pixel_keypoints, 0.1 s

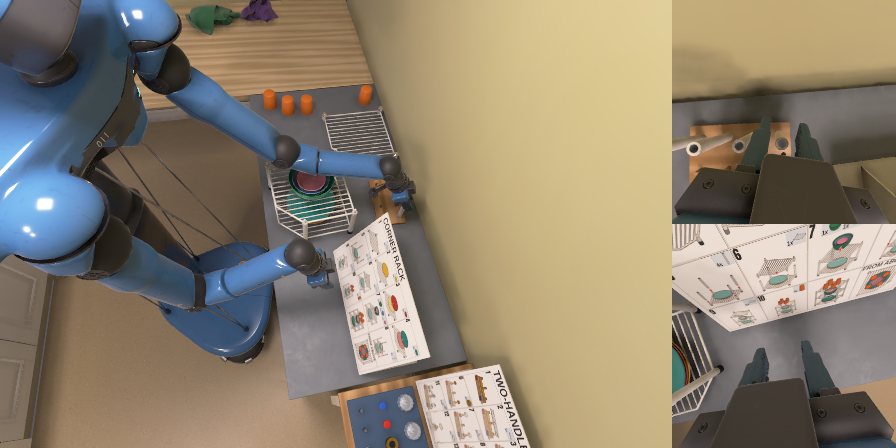R -26 158 1051, 27 38 88, 13 90 -43, 44. L 258 -74 1251, 43 42 80, -7 90 -44, 34. Base. Camera 1997, 7 -44 -90

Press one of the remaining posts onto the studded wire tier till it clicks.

R478561500 L559448521569482520569462520 B500500500
